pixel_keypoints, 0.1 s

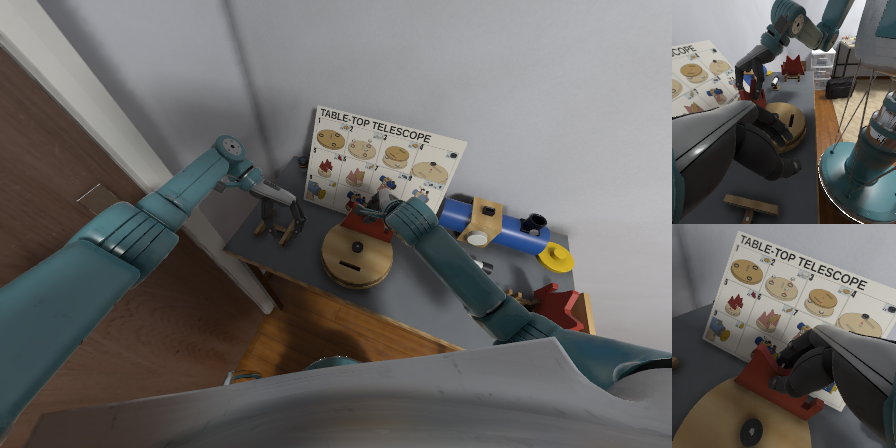R 86 -23 645, -38 36 85, 37 -79 50, 11, tips 16 32 125, 24 59 126, 6 58 125. L -127 22 601, 7 93 36, -99 11 -7, 30, tips 15 -24 124, 24 -69 125, 6 -69 125. Base. Camera 654, 0 -56 -83

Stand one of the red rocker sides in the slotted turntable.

R558451489529492486534474495t500493499i500507500m500508500 L441441500438513499461510500t500500500i500500500m500500500 B500500500
